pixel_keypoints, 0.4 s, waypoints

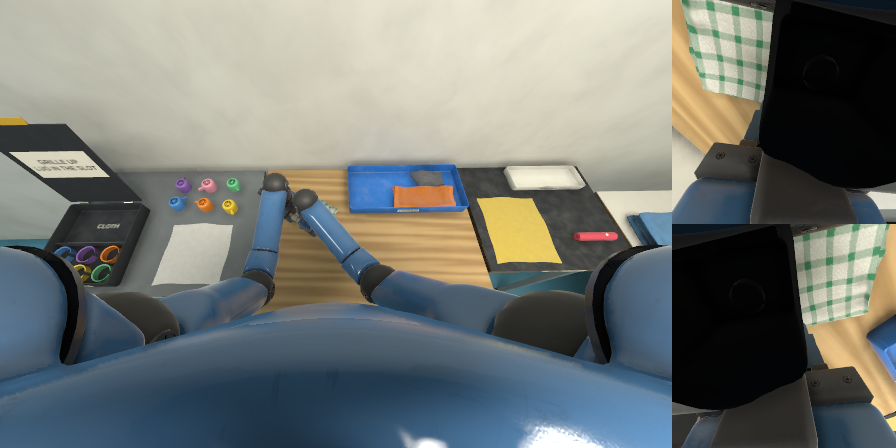R -81 18 880, 5 39 92, 53 -79 31, 38. L -178 -37 909, 5 39 92, -54 79 -30, 38. Base. Head 0 63. Camera 1627, 0 -45 -89

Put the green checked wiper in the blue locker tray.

R478491550477517544486501544 L452470546454497541462482541 B500500500 E499499
